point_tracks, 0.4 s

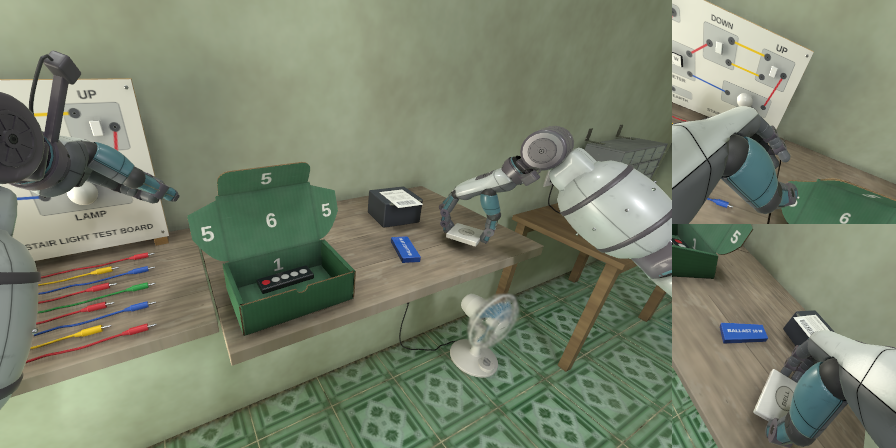R 326 16 818, 0 89 47, -78 -29 56, 69, tips 21 14 153, 30 103 155, 6 104 154. L -290 -56 534, 53 30 79, 77 22 -60, 34, tips 21 -31 153, 30 -85 155, 6 -85 154. Base. Camera 1250, 2 -89 -46
0: (474.9, 184.1, 0.762)
1: (483.9, 234.8, 0.793)
2: (448.2, 224.0, 0.843)
3: (0.021, 0.014, 0.153)
4: (0.030, 0.103, 0.155)
5: (0.006, 0.104, 0.154)
10: (70.6, 154.3, 0.439)
11: (164.3, 191.5, 0.517)
12: (149.8, 186.2, 0.550)
13: (0.021, -0.031, 0.153)
14: (0.030, -0.085, 0.155)
15: (0.006, -0.085, 0.154)
base: (0.000, 0.000, 0.000)

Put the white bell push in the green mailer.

0: (448.3, 178.8, 0.712)
1: (456.8, 230.7, 0.753)
2: (424.3, 224.1, 0.782)
3: (0.022, 0.038, 0.150)
4: (0.030, 0.086, 0.153)
5: (0.006, 0.095, 0.153)
10: (70.5, 154.7, 0.439)
11: (164.2, 191.8, 0.518)
12: (149.7, 186.5, 0.551)
14: (0.030, -0.086, 0.155)
15: (0.006, -0.085, 0.155)
